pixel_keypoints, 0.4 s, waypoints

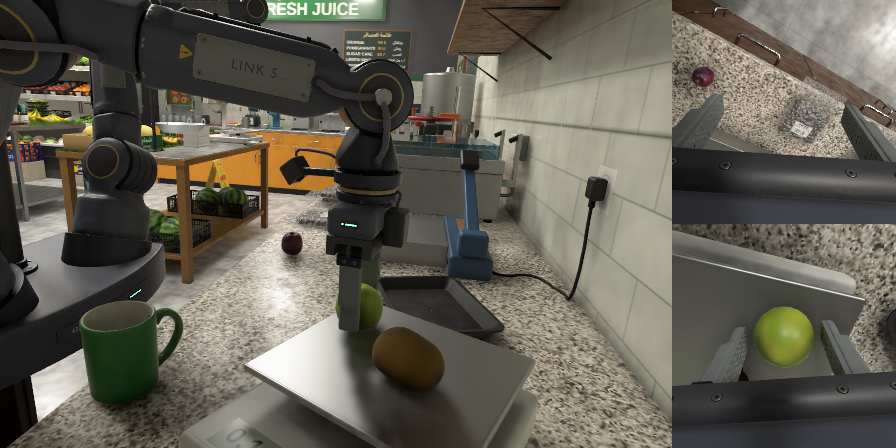R 27 90 486, -4 96 26, 33 -23 91, 67. L -213 -302 1104, -4 96 26, -21 -27 94, 110. Camera 341, 4 -96 -26

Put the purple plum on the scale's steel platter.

R521385516506562510530526516 L416249500
